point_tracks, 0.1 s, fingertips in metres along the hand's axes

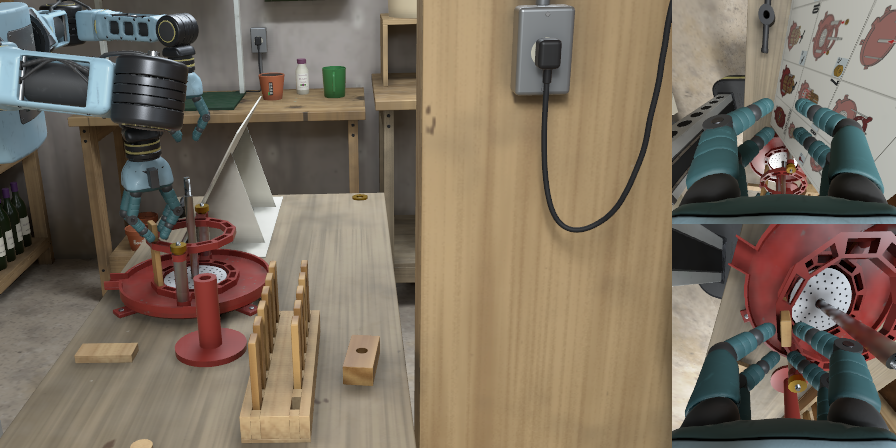R -320 11 1374, 5 94 35, 88 -20 43, 17, tips 18 -16 131, 19 17 131, -19 11 131, -19 -13 131. L -325 -197 1701, 3 94 33, 99 -8 15, 21, tips 18 19 131, 19 -18 131, -19 -19 131, -19 19 131. Base. Camera 596, -3 -94 -33
0: (144.3, 163.8, 1.332)
1: (143.2, 231.5, 1.366)
2: (163.7, 227.2, 1.382)
3 thumb: (0.018, -0.016, 0.131)
4 index: (0.019, 0.017, 0.131)
5 middle: (-0.019, 0.011, 0.131)
6 ring: (-0.019, -0.013, 0.131)
10: (180.8, 77.3, 1.661)
11: (195.5, 132.0, 1.704)
12: (176.3, 133.2, 1.698)
13 thumb: (0.018, 0.019, 0.131)
14 index: (0.019, -0.018, 0.131)
15 middle: (-0.019, -0.019, 0.131)
16 ring: (-0.019, 0.019, 0.131)
base: (0.000, 0.000, 0.000)

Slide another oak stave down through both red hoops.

0: (144.2, 163.3, 1.332)
1: (142.9, 231.1, 1.365)
2: (163.9, 226.7, 1.381)
3 thumb: (0.018, -0.017, 0.131)
5 middle: (-0.019, 0.016, 0.131)
6 ring: (-0.019, -0.016, 0.131)
10: (180.7, 77.4, 1.661)
11: (195.5, 132.0, 1.704)
12: (176.1, 133.2, 1.698)
14 index: (0.019, -0.019, 0.131)
16 ring: (-0.019, 0.020, 0.131)
